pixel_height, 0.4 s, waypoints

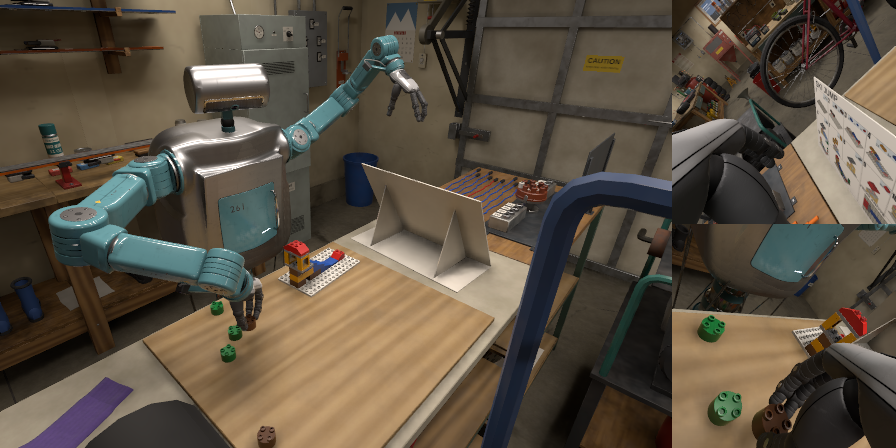R -192 583 684, -1 100 0, 23 0 97, 24, tips 15 26 124, 24 65 125, 6 65 125. L 221 250 1277, 0 100 0, -73 0 68, 96, tips 15 12 123, 21 -106 124, 4 -106 125. Base. Camera 657, 0 45 89, 100 -1 0

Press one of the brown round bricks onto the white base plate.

R287300075500500499485t502525492i498488496m500487495 L403114407500500500500 B500500500
